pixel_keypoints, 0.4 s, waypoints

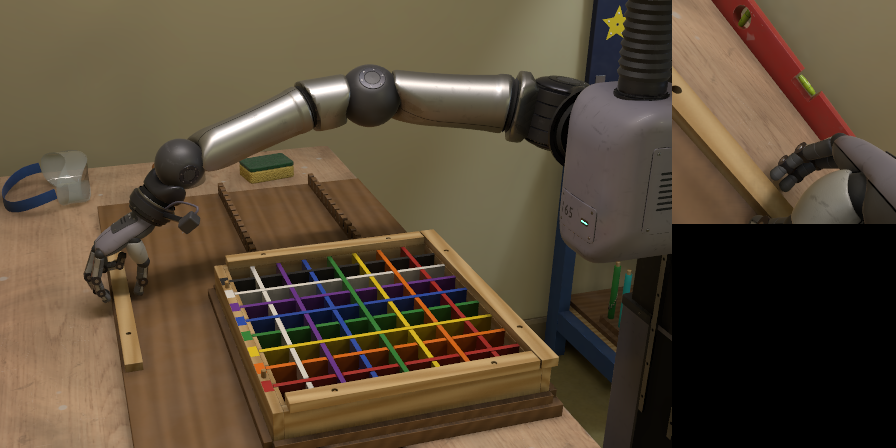R -304 94 1283, 0 91 41, -96 12 -26, 32, tips 13 17 105, 20 61 105, 5 62 105, -8 34 56. Base. Camera 636, 0 -92 -40

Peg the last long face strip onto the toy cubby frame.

R278487501303599501270606502t500505500i500496500m500495500r500500500 B500500500
